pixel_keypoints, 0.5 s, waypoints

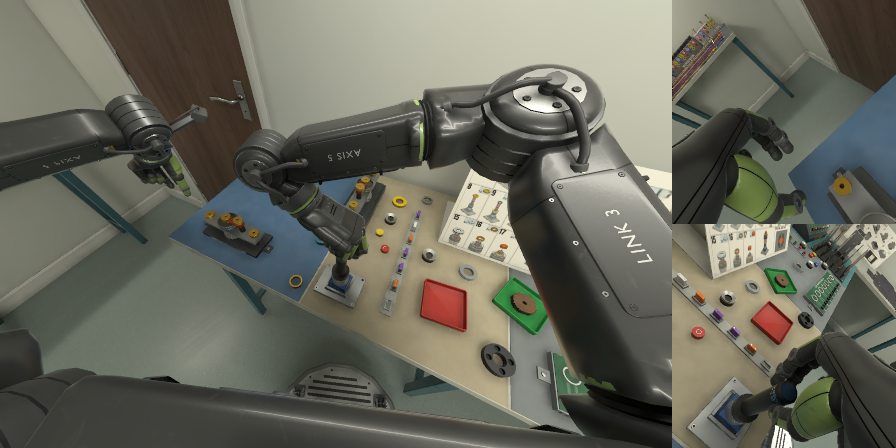R 11 48 441, 0 64 77, 97 19 -15, 15, tips 12 31 124, 24 62 125, 6 62 125, -10 40 59, -21 39 54. L -388 -93 555, -1 64 77, 81 46 -37, 41, tips 15 -19 124, 24 -74 125, 6 -75 125, -10 -40 66, -22 -39 60. Base. Head 6 50. Camera 545, 0 -64 -77

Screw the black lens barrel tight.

R506472501500532501509538501t509533486i497484494m499484492r500501497l500502497 L313376500351451498336434502t500500500i500499500m500499501r500500500l500499499 B500500500
